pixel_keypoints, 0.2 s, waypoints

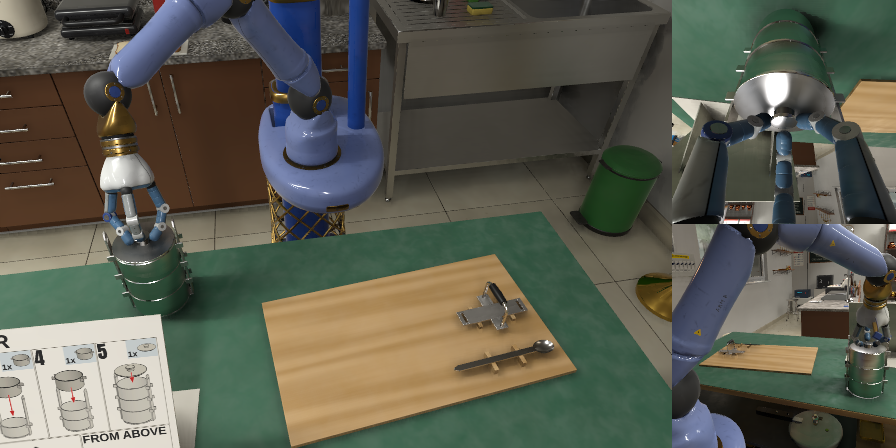R -352 23 898, 13 97 23, 96 -6 -28, 20, tips 0 -24 146, 20 12 146, -5 3 139. Base. Camera 800, 0 -74 -67

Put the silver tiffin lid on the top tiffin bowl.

R290420500295519501317517499t500496500i504501500m494504502 B500500500
